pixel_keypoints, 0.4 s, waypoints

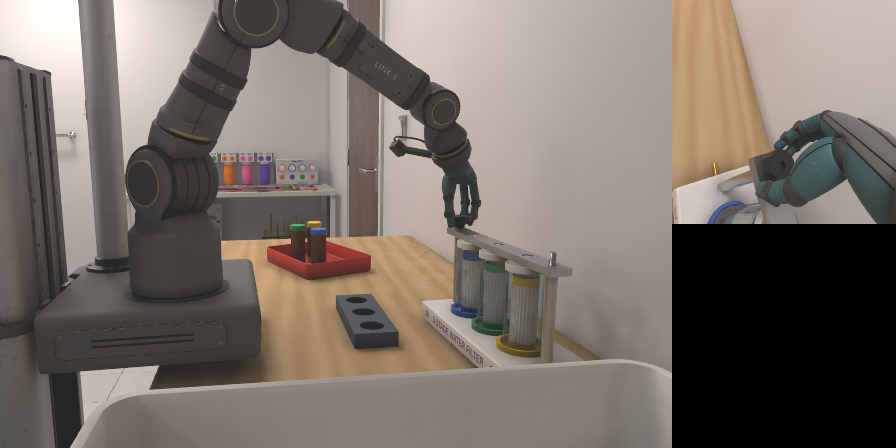R 216 -8 955, 0 99 13, 69 -10 72, 37, tips 13 14 105, 20 64 106, 5 64 105. Base. Camera 328, 0 -99 -16

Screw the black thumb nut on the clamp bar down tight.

R624385498631491491614484511t500501500i500499500m500500500 B500500500
